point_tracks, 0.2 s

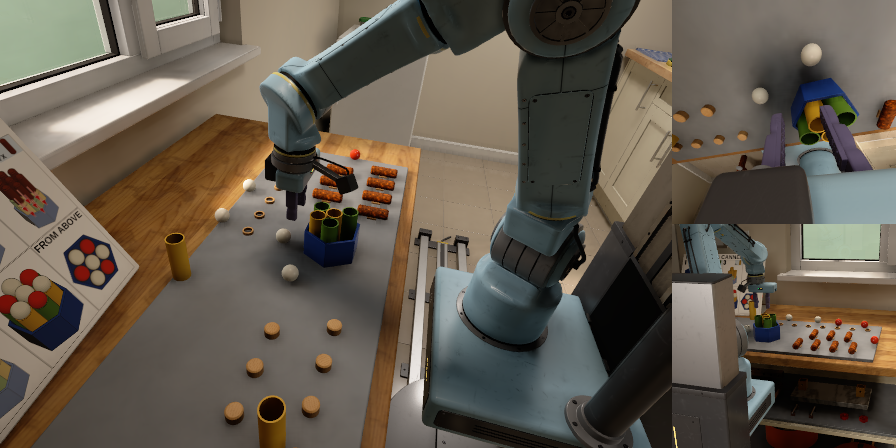R -72 -22 652, -9 80 60, 24 -57 79, 36. Base. Camera 495, 8 -81 -59
0: (293.9, 144.3, 0.581)
1: (286.3, 219.4, 0.630)
2: (297.4, 201.3, 0.675)
base: (0.000, 0.000, 0.000)

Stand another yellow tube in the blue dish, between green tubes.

0: (260.7, 147.4, 0.563)
1: (254.5, 225.8, 0.610)
2: (269.9, 204.2, 0.660)
